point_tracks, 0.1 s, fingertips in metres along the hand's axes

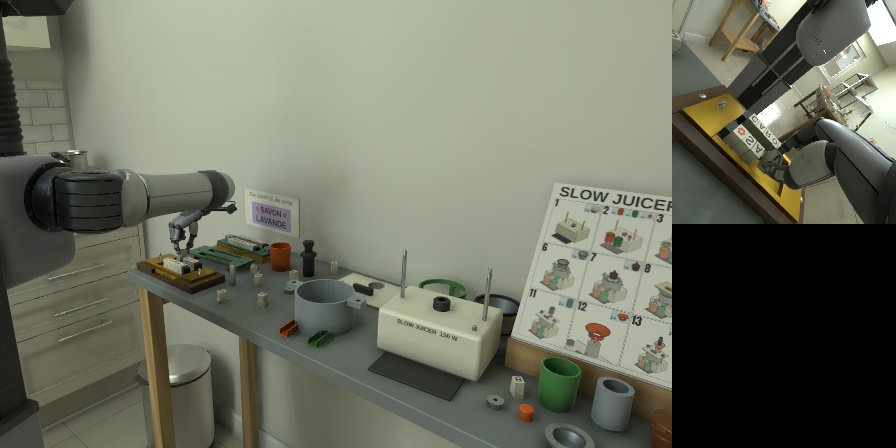R -411 70 1265, -12 98 13, -61 3 -79, 6, tips 13 26 104, 13 51 105, 6 38 52, -8 36 47. Base. Camera 1331, 2 -96 -28
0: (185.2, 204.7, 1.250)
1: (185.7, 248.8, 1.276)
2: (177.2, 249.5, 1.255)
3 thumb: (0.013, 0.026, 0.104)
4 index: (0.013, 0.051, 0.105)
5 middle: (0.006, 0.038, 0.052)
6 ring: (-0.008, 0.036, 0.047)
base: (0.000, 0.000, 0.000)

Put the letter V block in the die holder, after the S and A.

0: (185.4, 205.3, 1.250)
1: (185.1, 249.4, 1.274)
2: (178.6, 249.9, 1.258)
3 thumb: (0.014, 0.040, 0.099)
4 index: (0.015, 0.038, 0.100)
5 middle: (0.006, 0.038, 0.053)
6 ring: (-0.008, 0.036, 0.048)
